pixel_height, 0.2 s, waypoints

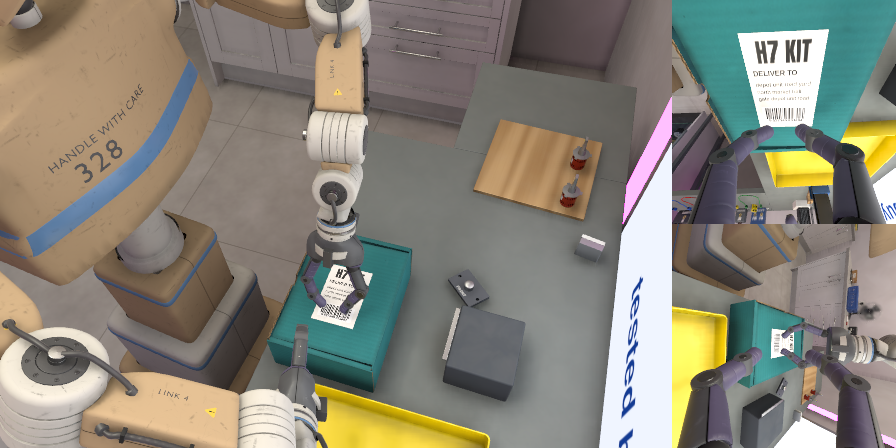R -109 774 344, -5 56 83, 17 -81 56, 50, tips 0 -34 146, 0 33 147. L -69 859 474, -10 94 -32, 94 -1 -33, 24, tips 0 21 146, 0 -20 147. Base. Camera 985, -6 80 60, 100 7 0

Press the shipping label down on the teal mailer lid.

R298354212500500500500t500500500i500500500 L331284152500500500500t500500500i500500500 B500500500
